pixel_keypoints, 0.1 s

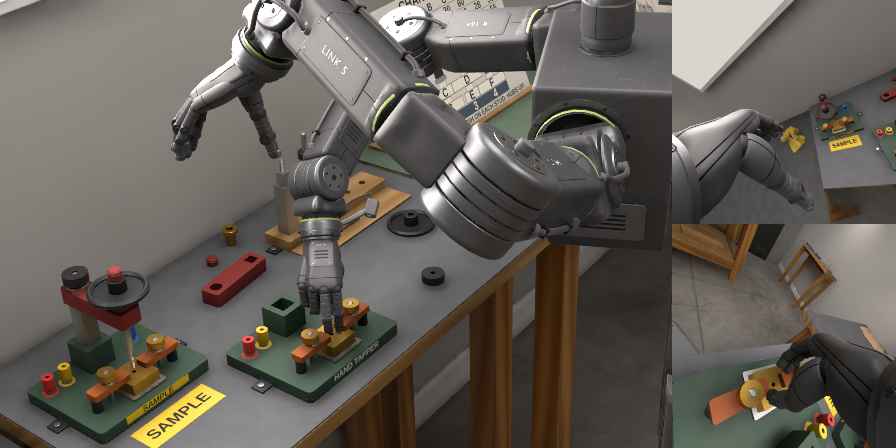R -3 136 1647, 7 86 50, -2 50 -86, 31, tips 14 19 104, 20 63 106, 6 62 105, -9 34 55, -18 33 50. L -117 -85 1242, 7 86 50, 96 7 -26, 81, tips 13 10 103, 18 -89 104, 3 -90 105, -11 -90 102, -24 -88 86. Base. Camera 1010, -7 -86 -50

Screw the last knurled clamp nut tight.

R501520511507608512507640509t499498500i500500500m500500500l500500500 L383232500 B500500500
